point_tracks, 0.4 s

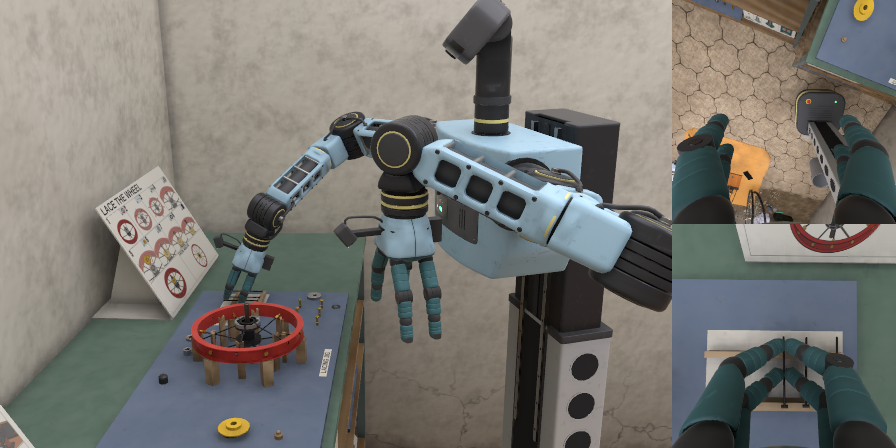R -232 167 1642, -36 88 30, 7 -30 95, 0, tips 19 -6 131, 19 8 130, -19 8 131, -19 -8 131. L 90 113 940, 2 95 30, -24 -28 93, 112, tips 19 66 131, 19 -66 131, -19 -66 131, -19 66 131. Base. Camera 683, -2 -95 -30
0: (251.3, 249.9, 1.606)
1: (233.6, 296.8, 1.633)
2: (235.4, 293.3, 1.652)
3: (0.019, -0.006, 0.131)
4: (0.019, 0.008, 0.130)
5: (-0.019, 0.008, 0.131)
6: (-0.019, -0.008, 0.131)
10: (403.4, 221.7, 0.904)
11: (387.7, 289.8, 1.001)
12: (420.3, 329.4, 0.879)
13: (0.019, 0.066, 0.131)
14: (0.019, -0.066, 0.131)
15: (-0.019, -0.066, 0.131)
16: (-0.019, 0.066, 0.131)
base: (0.000, 0.000, 0.000)

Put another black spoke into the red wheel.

0: (251.4, 246.3, 1.603)
1: (233.7, 293.4, 1.630)
2: (235.4, 290.0, 1.649)
3: (0.019, -0.004, 0.130)
4: (0.019, 0.005, 0.129)
5: (-0.019, 0.005, 0.130)
6: (-0.019, -0.005, 0.129)
10: (403.6, 221.7, 0.904)
11: (387.8, 289.8, 1.001)
12: (420.4, 329.3, 0.879)
